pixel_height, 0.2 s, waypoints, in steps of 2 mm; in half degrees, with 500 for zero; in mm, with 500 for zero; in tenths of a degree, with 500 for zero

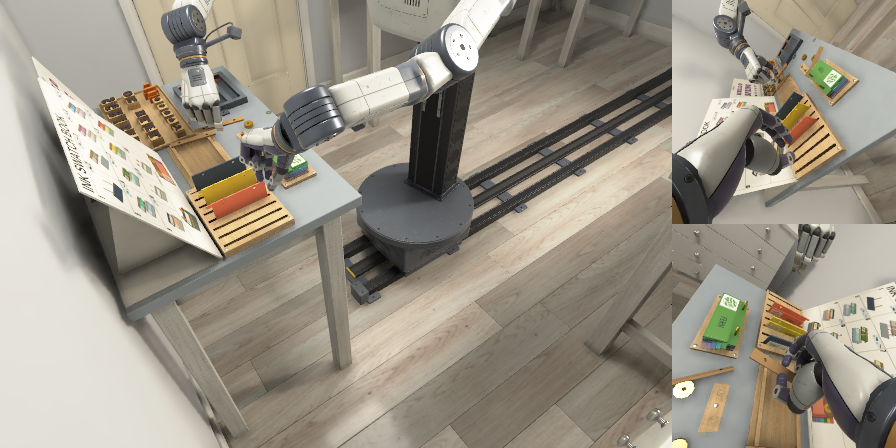R -307 571 868, 1 100 0, 26 0 -97, 4, tips 18 32 107, 19 59 108, 6 44 63, -10 42 56, -22 42 51. L -158 528 626, -32 95 -8, 53 11 -84, 12, tips 15 -33 125, 23 -60 125, 6 -61 126, -10 -40 66, -21 -39 59. Base. Camera 1467, -5 72 69, 100 6 0

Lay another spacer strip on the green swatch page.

R228128448499529498496t501508496i501492496m500500500r500500500l501500500 L268178469500500500501r500500499l500500500 B500500500
